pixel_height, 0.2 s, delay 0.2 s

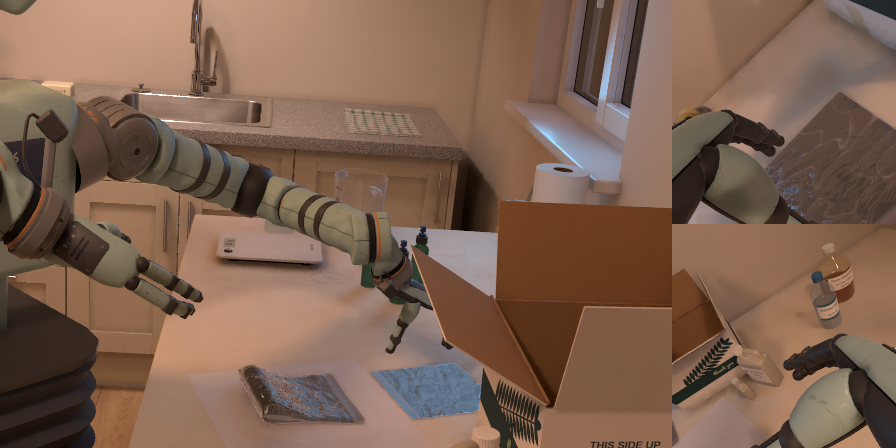R -144 343 909, 40 44 80, 76 34 -56, 81, tips 13 -10 103, 18 89 104, 3 90 105. L 183 640 1453, 0 100 0, -93 0 -37, 81, tips 13 10 103, 18 -89 104, 3 -89 105. Camera 717, 2 30 95, 100 -8 0

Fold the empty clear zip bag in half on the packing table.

R155269373500500500500 L421346073
